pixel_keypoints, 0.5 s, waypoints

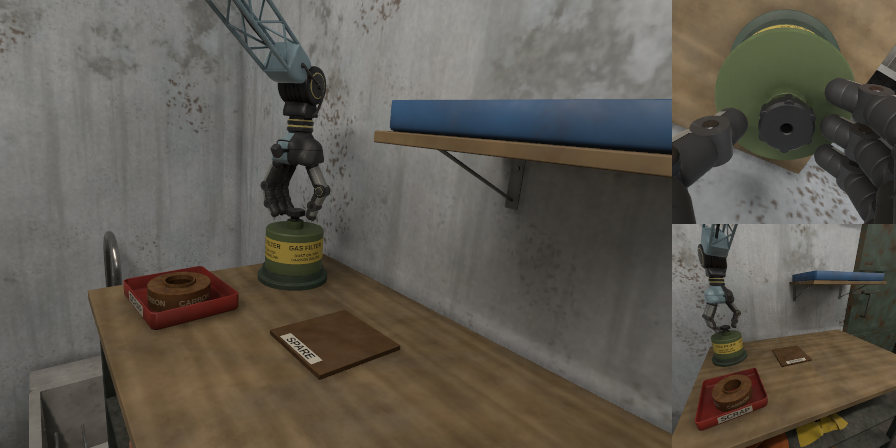R -93 -37 985, -7 97 23, -87 -17 47, 58, tips 0 -41 176, 30 39 178, 0 40 178, -30 39 178. Camera 379, 6 -97 -24

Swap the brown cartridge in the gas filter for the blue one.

R462399500477475536443476465i500499500m500500500r500500500
